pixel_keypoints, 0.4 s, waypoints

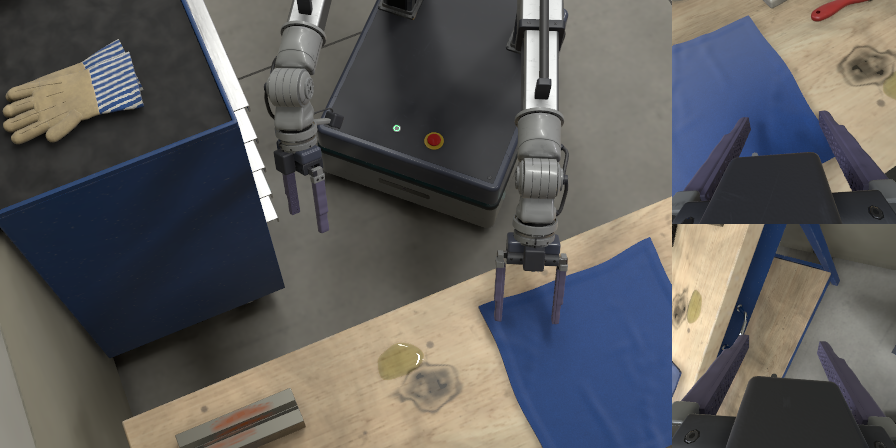R -48 -14 1927, 11 87 49, -56 -35 75, 80. L 310 147 1821, -1 91 42, -100 -5 8, 80. Camera 2708, -6 -40 -91

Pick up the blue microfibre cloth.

R464402513489509511457481511 L692542513657637512717642512
